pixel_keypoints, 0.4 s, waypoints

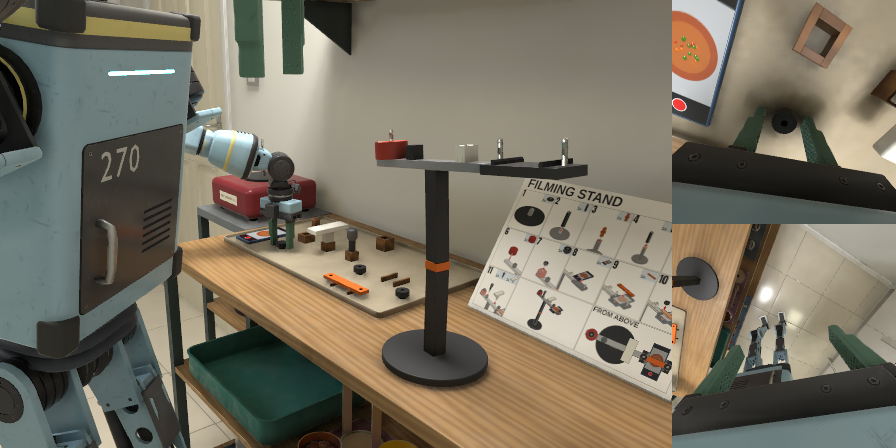R -58 -152 547, 0 96 27, -22 27 -94, 110. L -147 50 1564, 0 96 28, 79 17 -58, 47. Base. Camera 498, 0 -96 -27

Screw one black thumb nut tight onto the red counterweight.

R434098500458258500413259500 L444463500449528508442525493 B500500500
